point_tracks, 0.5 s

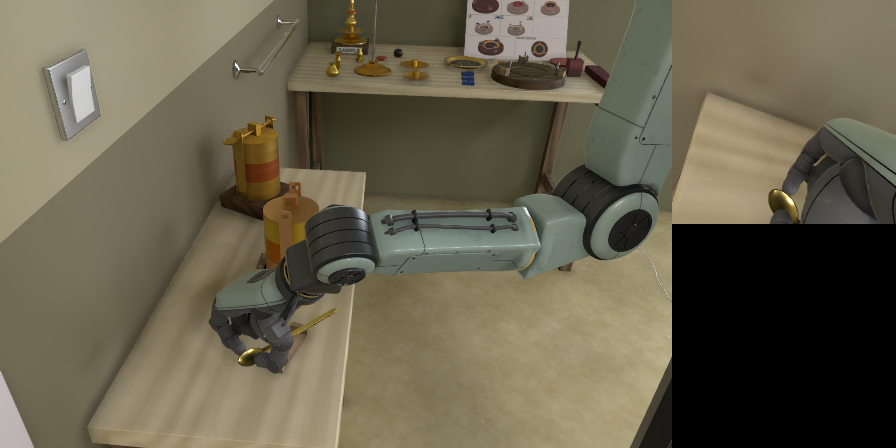R -117 185 750, -4 85 53, -83 -33 46, 9, tips 22 36 129, 24 74 130, 8 54 77, -13 51 68. Camera 600, 1 -85 -52
0: (246.5, 289.1, 0.687)
1: (258.6, 361.5, 0.744)
2: (242.7, 352.2, 0.757)
3: (0.022, 0.036, 0.129)
4: (0.024, 0.074, 0.130)
5: (0.008, 0.054, 0.077)
6: (-0.013, 0.051, 0.068)

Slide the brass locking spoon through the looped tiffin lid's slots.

0: (220.3, 293.7, 0.682)
1: (231.2, 365.5, 0.740)
2: (224.8, 356.4, 0.754)
3: (0.022, 0.040, 0.126)
4: (0.025, 0.069, 0.128)
6: (-0.013, 0.051, 0.069)
